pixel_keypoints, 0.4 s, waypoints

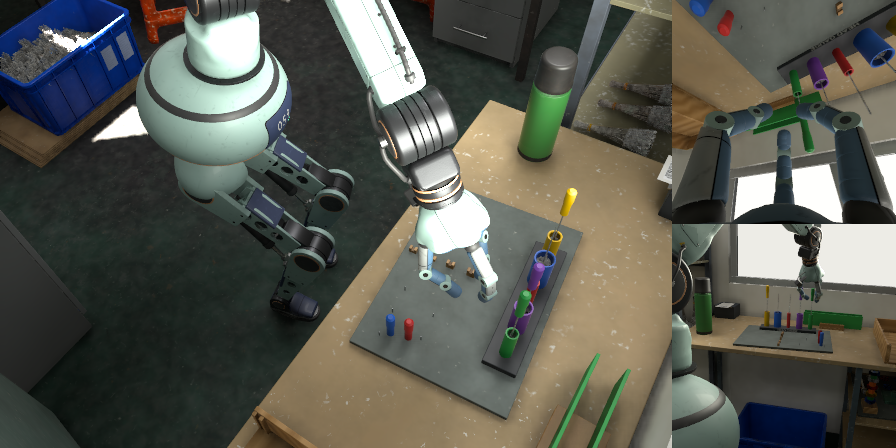R 187 82 824, 37 78 50, 92 -27 -27, 33, tips 0 -24 147, 21 12 146, -21 12 147. Base. Camera 905, -8 -59 -80

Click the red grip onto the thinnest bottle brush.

R620495539600594545640605537i500500500m500500500 B500500500
